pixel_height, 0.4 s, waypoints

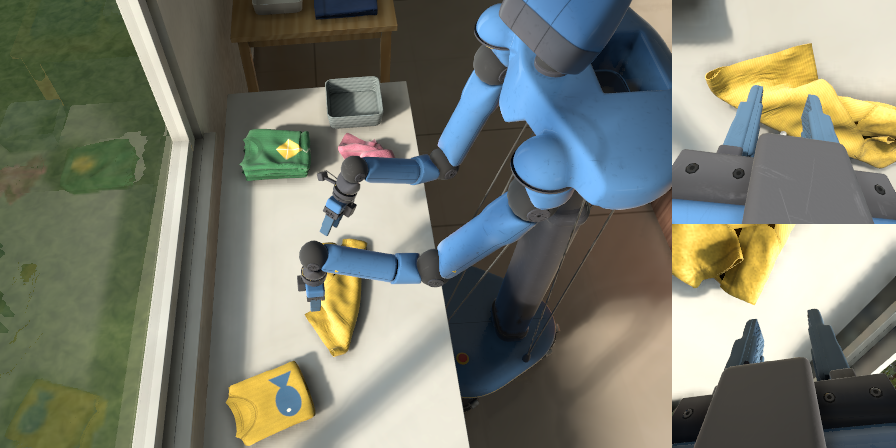R -89 1487 1007, -35 91 -23, -48 -39 -79, 45. L -133 1533 786, -6 100 -6, -12 5 99, 40. Base. Camera 1676, -4 83 56, 100 5 0

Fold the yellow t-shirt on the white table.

R329222192503492503500 L310297135500474495500 B500500500
